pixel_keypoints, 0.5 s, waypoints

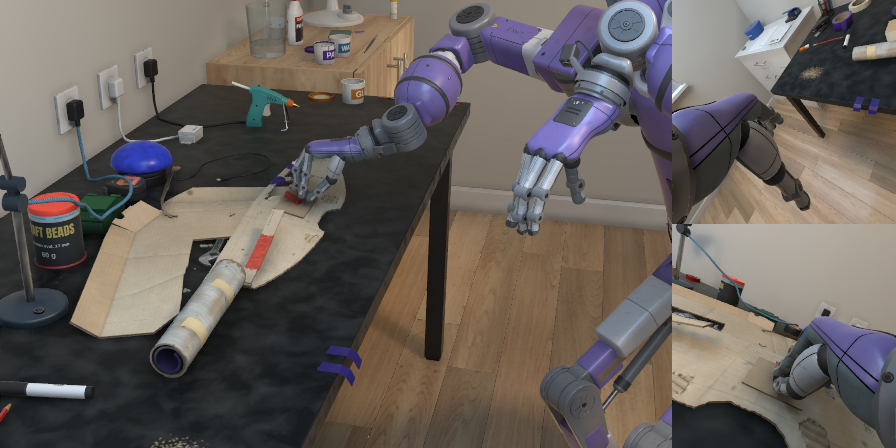R -59 -59 1759, -47 85 24, -87 -48 1, 1, tips 15 35 124, 20 49 125, 4 52 126, -12 50 122. L 258 -20 1136, 1 91 40, 77 -26 58, 96, tips 15 12 123, 21 -106 124, 4 -106 125, -13 -107 122. Camera 701, -1 -91 -40

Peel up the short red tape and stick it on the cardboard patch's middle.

R479366487479459498454448502t500488500i500520500m500517500r500519499
